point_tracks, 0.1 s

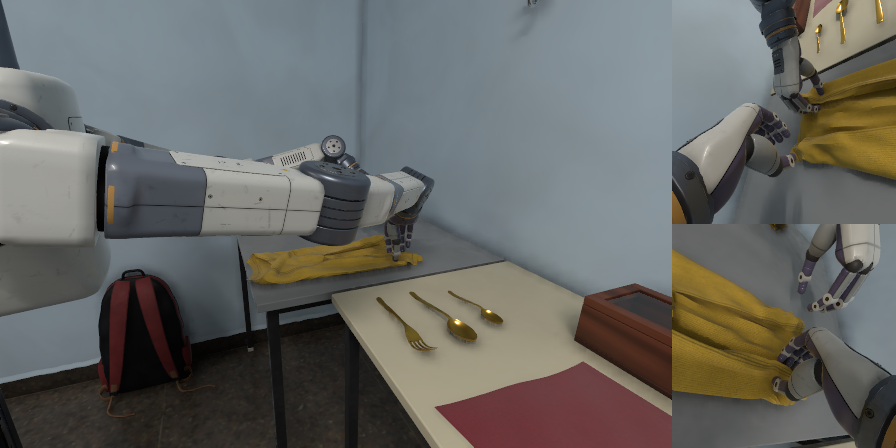R 149 76 880, 4 95 31, -6 -31 95, 24, tips 15 27 124, 21 67 125, 4 66 125, -12 66 122, -28 68 109. L 110 -22 970, 23 90 38, -80 -4 59, 25, tips 15 -27 124, 21 -67 125, 4 -67 126, -12 -67 122, -28 -70 109. Camera 1142, 0 -95 -31
0: (393.2, 207.5, 0.843)
1: (394.6, 255.6, 0.859)
2: (390.9, 249.0, 0.901)
3: (0.015, 0.027, 0.124)
4: (0.021, 0.067, 0.125)
5: (0.004, 0.066, 0.125)
6: (-0.012, 0.066, 0.122)
7: (-0.028, 0.068, 0.109)
10: (365.4, 175.3, 0.925)
11: (366.8, 215.1, 0.983)
12: (380.7, 215.6, 0.956)
13: (0.015, -0.027, 0.124)
14: (0.021, -0.067, 0.125)
15: (0.004, -0.067, 0.126)
16: (-0.012, -0.067, 0.122)
17: (-0.028, -0.070, 0.109)

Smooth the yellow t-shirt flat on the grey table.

0: (393.2, 207.5, 0.843)
1: (394.3, 255.2, 0.862)
2: (391.1, 249.4, 0.899)
3: (0.015, 0.030, 0.124)
4: (0.021, 0.063, 0.125)
5: (0.004, 0.062, 0.125)
6: (-0.012, 0.061, 0.122)
7: (-0.028, 0.064, 0.109)
10: (365.4, 175.3, 0.925)
11: (366.8, 215.1, 0.983)
12: (380.8, 215.6, 0.956)
15: (0.004, -0.068, 0.125)
16: (-0.013, -0.068, 0.122)
17: (-0.027, -0.069, 0.109)
